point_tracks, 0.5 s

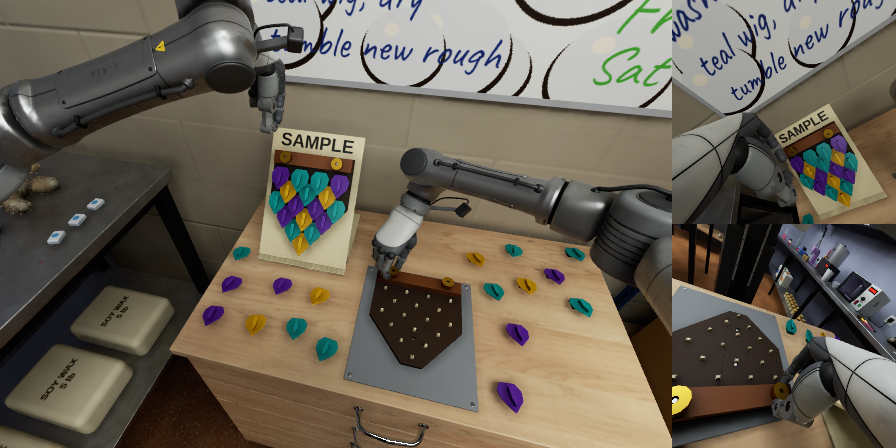R 129 102 742, 2 72 69, -75 47 -47, 9, tips 16 33 134, 17 70 135, 7 47 76, -11 44 68. L -105 -171 568, 0 72 69, -9 69 -72, 5, tips 17 -35 122, 19 -66 124, 7 -47 80, -11 -44 71. Base. Camera 633, 0 -72 -69
0: (398.2, 230.8, 0.659)
1: (396.4, 264.9, 0.749)
2: (387.7, 271.8, 0.736)
3: (0.016, 0.033, 0.134)
4: (0.017, 0.070, 0.135)
5: (0.007, 0.047, 0.076)
6: (-0.011, 0.044, 0.068)
10: (263.5, 48.2, 0.485)
11: (272.3, 127.4, 0.559)
12: (275.6, 120.6, 0.577)
13: (0.017, -0.035, 0.122)
14: (0.019, -0.066, 0.124)
15: (0.007, -0.047, 0.080)
16: (-0.011, -0.044, 0.071)
base: (0.000, 0.000, 0.000)

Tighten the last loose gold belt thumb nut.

0: (399.4, 231.1, 0.660)
1: (397.3, 269.7, 0.741)
2: (388.4, 267.8, 0.745)
3: (0.017, 0.043, 0.132)
4: (0.018, 0.061, 0.133)
5: (0.007, 0.047, 0.071)
6: (-0.011, 0.045, 0.063)
10: (264.2, 48.0, 0.484)
11: (273.0, 127.4, 0.558)
12: (276.2, 120.6, 0.576)
15: (0.007, -0.047, 0.081)
